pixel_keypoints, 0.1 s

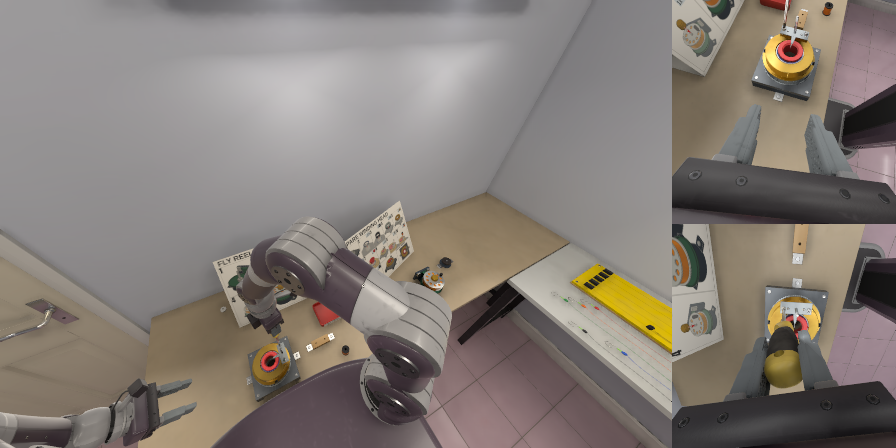R -190 306 672, -2 72 69, 66 53 -53, 32. L -392 454 590, 55 23 80, 56 61 -56, 50. Base. Camera 941, 0 -73 -69

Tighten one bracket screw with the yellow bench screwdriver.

R428625500437647490437657510 L293786501 B500500500
